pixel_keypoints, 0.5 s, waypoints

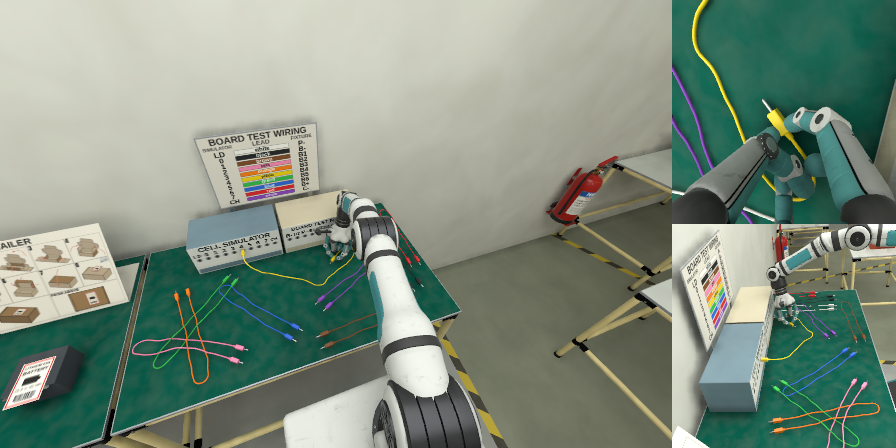R -4 135 1125, -19 89 42, 51 -27 82, 39, tips 0 28 99, 12 -3 144, 16 22 109, -16 22 108, -12 -4 144. Base. Camera 1731, 0 -73 -68

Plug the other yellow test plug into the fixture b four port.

R504509500t500500500i487502492m500500500r501500500l512503492 B500501500
